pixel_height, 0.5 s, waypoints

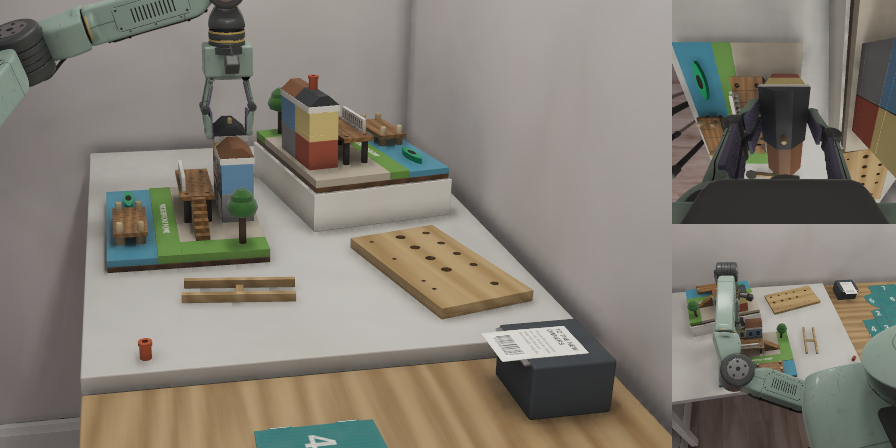R -185 481 1750, 0 100 0, 98 0 21, 58. Base. Camera 645, 1 36 93, 100 -2 0

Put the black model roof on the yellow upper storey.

R229131155500500500490 B500500500
